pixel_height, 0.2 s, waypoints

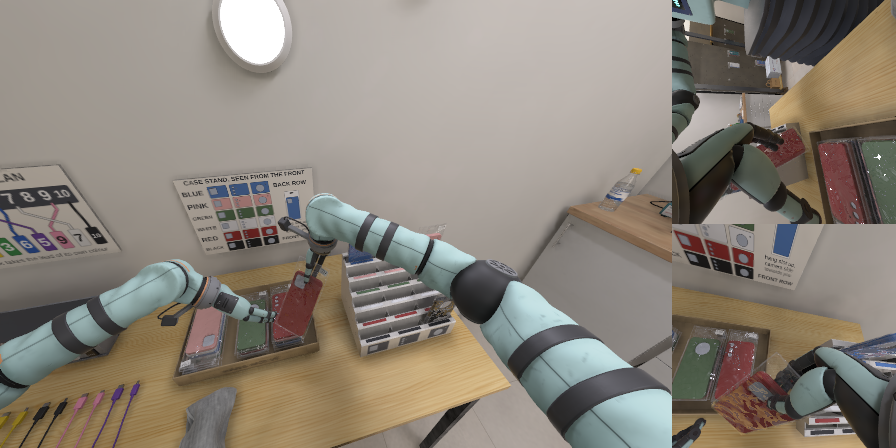R -69 429 383, -36 84 -40, 27 50 82, 6, tips 13 28 105, 20 47 105, 6 47 105. L -199 483 331, 20 80 56, -90 -7 42, 81, tips 12 11 103, 18 -89 104, 3 -90 105. Base. Head 6 32. Camera 674, 0 57 82, 100 0 0

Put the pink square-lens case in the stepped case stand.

R318276253512488493494t502515495i498493498m499494497 L244310175487487500500t500501500i500500500m500500500 B500500500 E500501
